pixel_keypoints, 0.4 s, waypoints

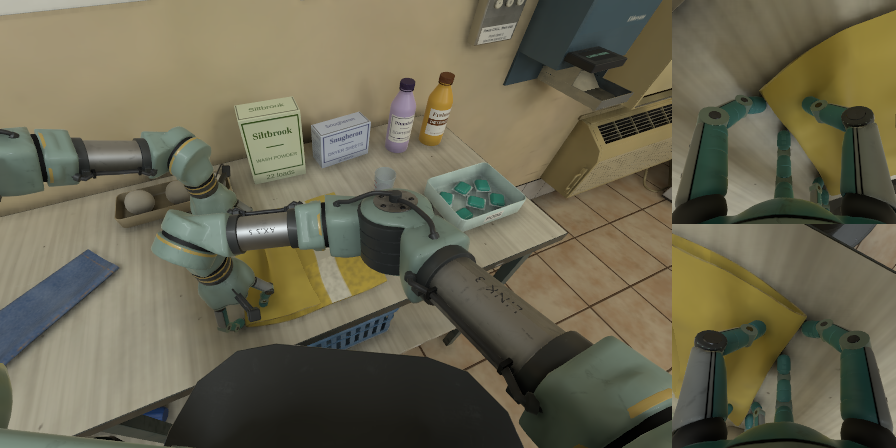R -179 164 607, 9 61 79, -96 26 -8, 48, tips 0 -32 147, 27 16 146, -28 16 146. L -250 19 727, 9 61 79, 92 -36 17, 47, tips 0 32 147, 27 -16 146, -28 -16 146. Base. Head 5 50. Camera 1451, 0 -64 -77

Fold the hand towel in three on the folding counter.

R388581506425616505395629505t500503500i499499501m502499501 L376462505408505503384519505t500497500i498501500m502501500 B500500500 E496500
